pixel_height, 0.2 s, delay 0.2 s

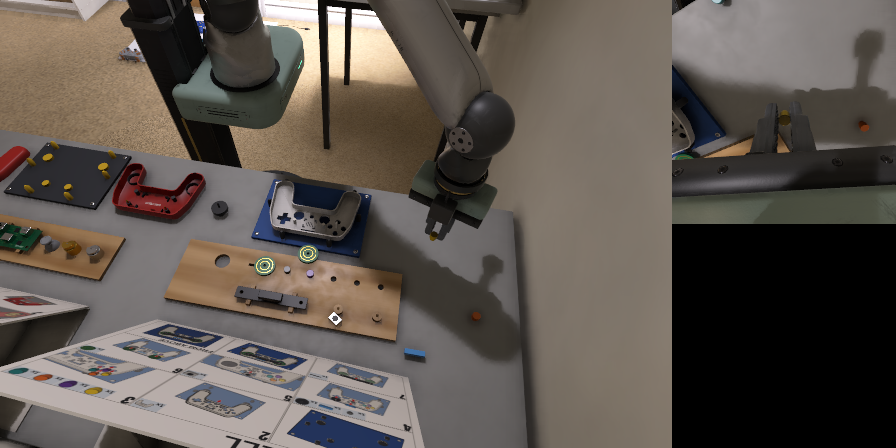R 168 529 342, 0 100 -1, 85 0 -52, 12. Base. Camera 615, 0 83 55, 100 0 0

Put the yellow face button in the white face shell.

R419223087501465499495
